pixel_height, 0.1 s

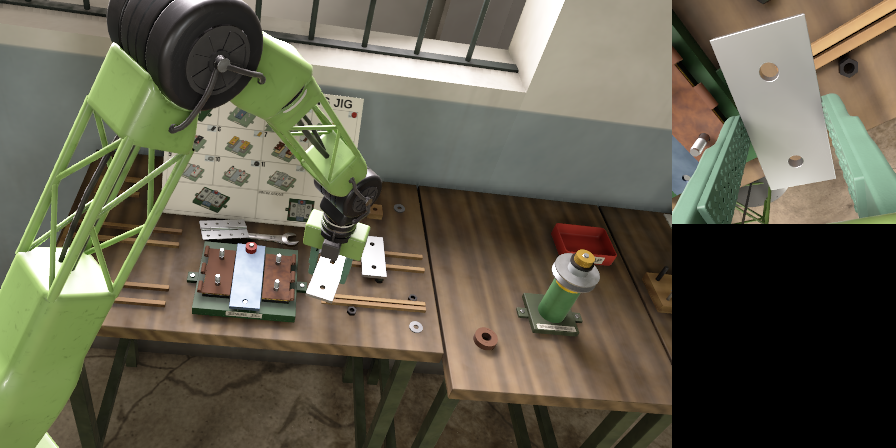R 125 915 831, 0 100 4, 97 1 -26, 52. Base. Camera 1003, 11 68 73, 99 -15 0

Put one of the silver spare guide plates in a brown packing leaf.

R304265089498487500487 B500500500
